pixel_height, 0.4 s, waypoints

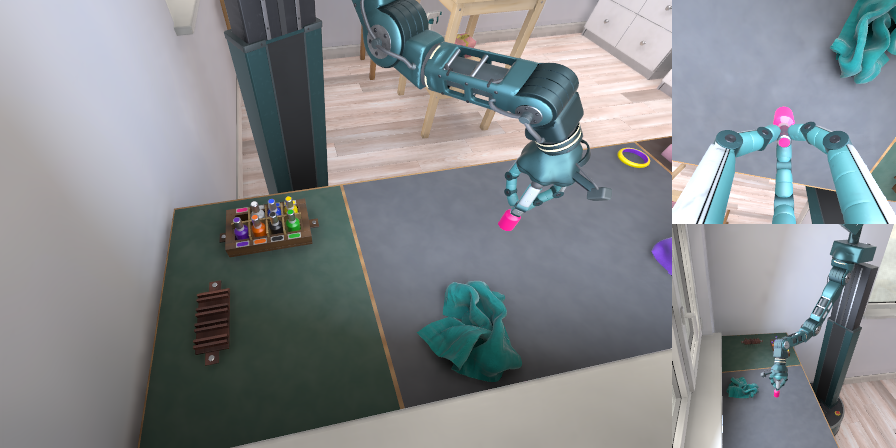R 359 481 400, 1 100 0, -100 1 8, 10, tips 0 -14 151, 12 7 152, -10 6 152. Base. Camera 622, -1 80 59, 100 1 0

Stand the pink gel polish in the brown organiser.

R497195160500507500512t500525484i469482474m532482473 B500500500
